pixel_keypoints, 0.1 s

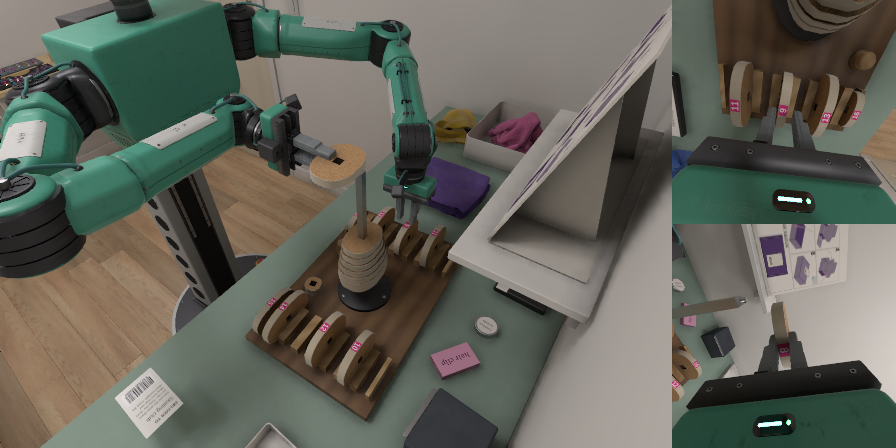R -14 -105 627, 82 41 -40, 0 -69 -72, 15. L 173 -19 939, 6 73 68, -82 -35 46, 24. Base. Camera 776, -7 -72 -69

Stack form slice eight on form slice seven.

R453361549506399540505379551 L573431507561486506577495506 B500500500
